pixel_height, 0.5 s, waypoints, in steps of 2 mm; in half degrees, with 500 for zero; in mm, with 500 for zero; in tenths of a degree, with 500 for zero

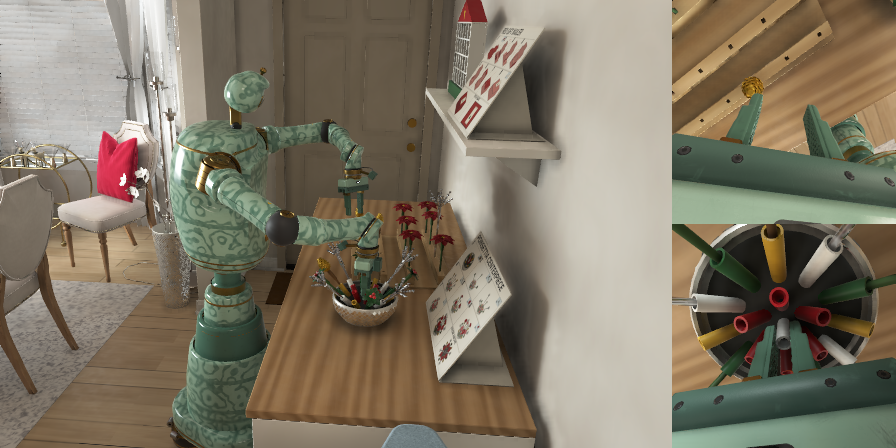R 107 779 1500, 0 100 0, 31 0 95, 15. L 80 648 1868, 7 98 -17, -75 -6 -66, 48. Base. Camera 1691, 1 35 94, 100 -2 0

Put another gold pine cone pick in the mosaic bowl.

R364288458500426500485 L360211515519497507500 B500500500
